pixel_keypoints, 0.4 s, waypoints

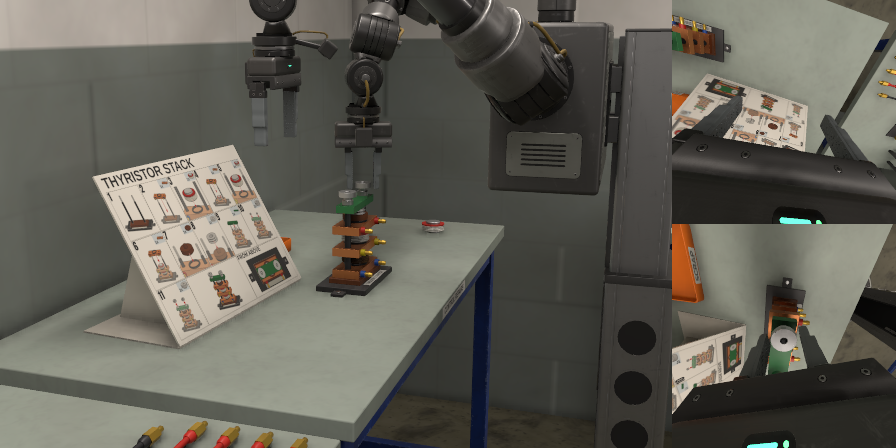R 53 -82 1714, 0 98 22, 100 -1 2, 41. L -95 -143 1367, 1 98 22, -32 21 -92, 110. Base. Camera 487, 0 -98 -22

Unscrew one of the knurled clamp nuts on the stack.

R526346500516433514536440486 L438250500 B500500500
